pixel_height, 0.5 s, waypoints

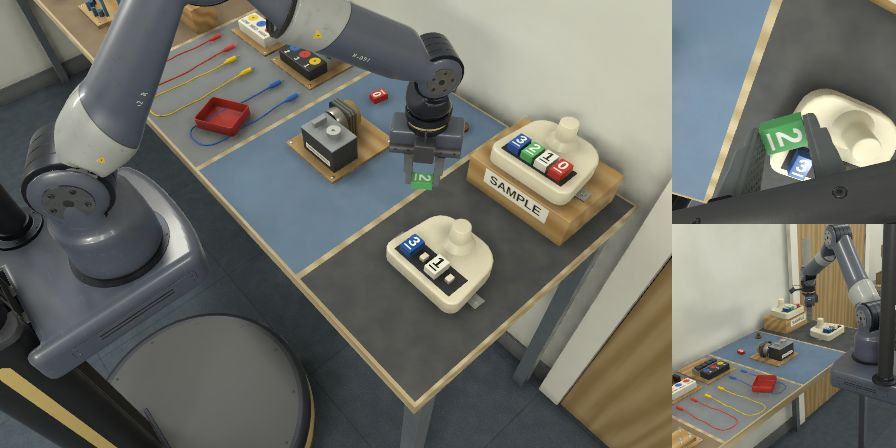R 106 668 623, 0 100 1, 98 0 -20, 35. Base. Camera 790, -5 78 62, 100 6 0

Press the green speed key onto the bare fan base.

R425210121499435500465
